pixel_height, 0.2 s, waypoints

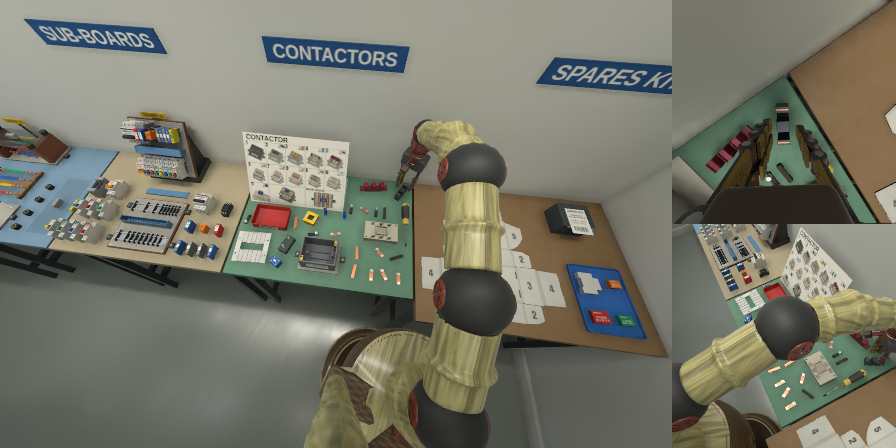R 300 849 648, -1 100 -1, 78 0 -63, 38. Camera 929, 0 88 47, 100 0 0

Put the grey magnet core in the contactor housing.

R404184077501500500500
